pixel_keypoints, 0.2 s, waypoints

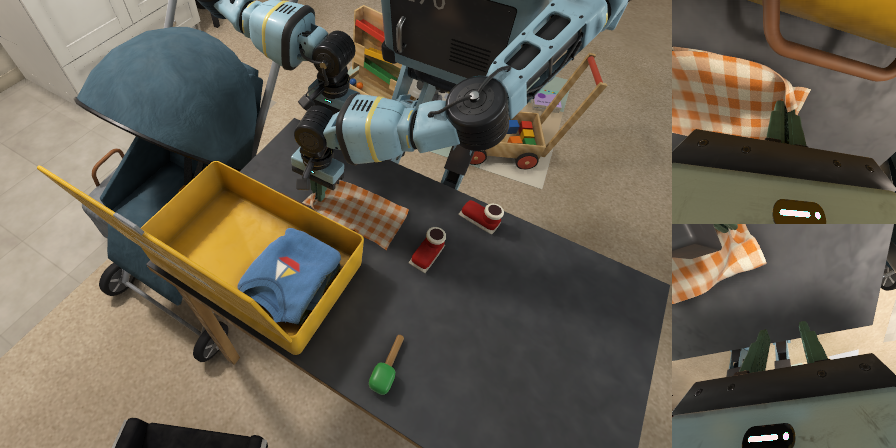R -5 -230 1032, -1 57 82, -86 -43 29, 42. L -41 -71 1010, 0 57 82, -85 -43 30, 2. Base. Camera 806, 0 -57 -82

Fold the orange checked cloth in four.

R497299500 L481404499480453498485458500 B500500500
